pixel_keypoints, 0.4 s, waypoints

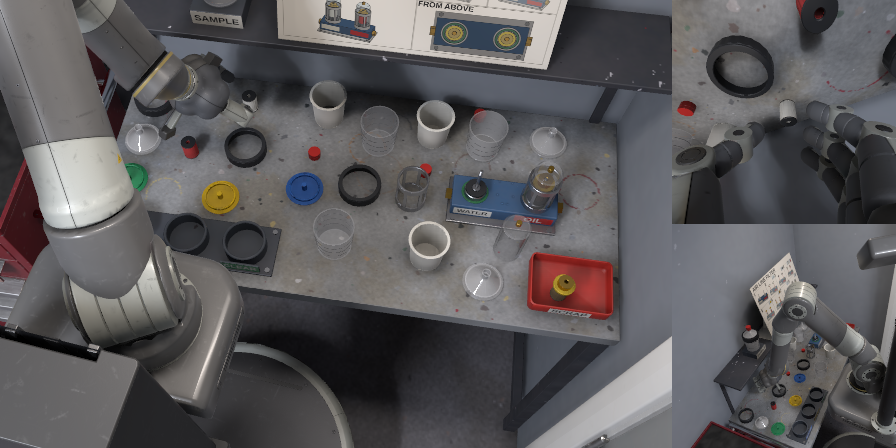R -198 -231 1349, 30 -1 96, -75 -62 23, 43, tips 0 -34 176, 30 33 178, 0 32 178, -30 32 178. Base. Camera 1199, -1 -44 -90

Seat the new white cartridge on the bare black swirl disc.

R368297512411323512383295511t500500500i500499500m500500500r500499500 B500500499
